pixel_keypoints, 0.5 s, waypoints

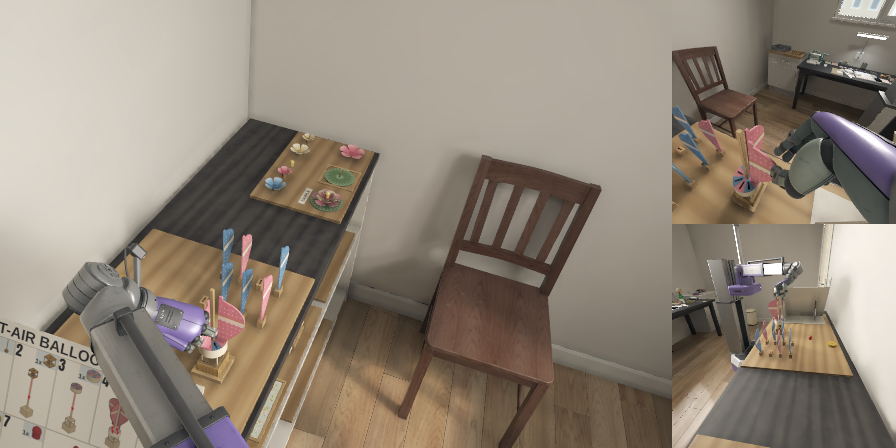R -259 187 987, -2 37 93, 96 25 -7, 13, tips 15 33 122, 23 61 123, 7 61 123, -8 31 78, -18 32 70. Base. Camera 1026, 13 -77 -63

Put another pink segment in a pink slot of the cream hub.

R347622465338648458360642473t500498500i500502500m500502500r500499499l500500500 B500500500
